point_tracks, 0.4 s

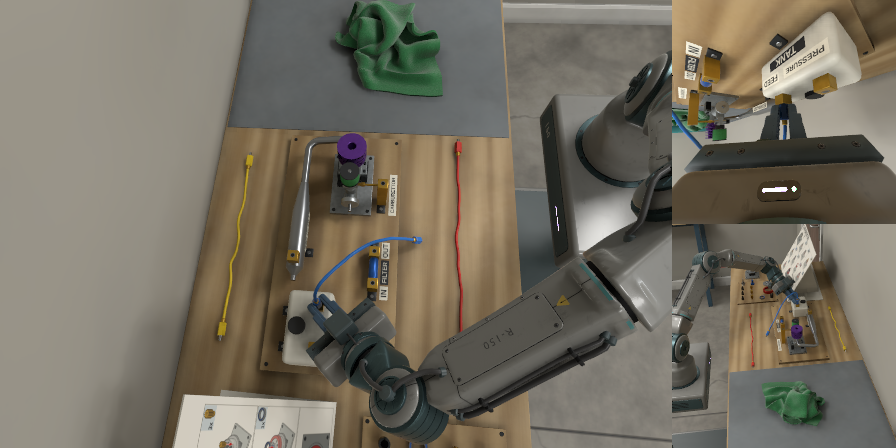R -23 128 668, -47 -33 82, -76 62 -19, 12. Camera 759, -6 -35 -93
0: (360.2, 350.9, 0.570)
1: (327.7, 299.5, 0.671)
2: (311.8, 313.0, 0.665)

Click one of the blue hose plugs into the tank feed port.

0: (359.4, 349.9, 0.568)
1: (324.4, 301.1, 0.668)
2: (314.3, 309.7, 0.665)
